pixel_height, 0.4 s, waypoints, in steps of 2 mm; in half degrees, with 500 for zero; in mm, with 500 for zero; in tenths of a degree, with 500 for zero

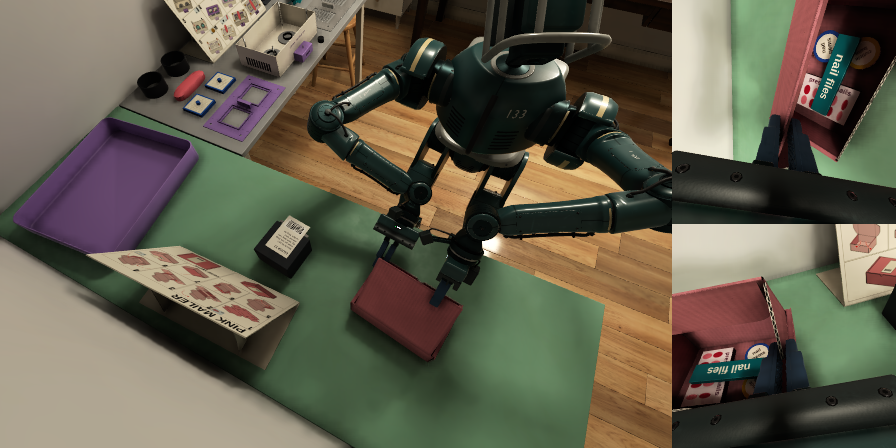R 82 832 317, -49 42 -76, -85 -3 52, 7. L 201 767 208, -31 80 -52, 45 60 66, 11. Base. Camera 1720, -3 88 47, 100 4 0

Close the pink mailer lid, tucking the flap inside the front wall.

R378263444500499499507 L435298475500500499509 B500500500
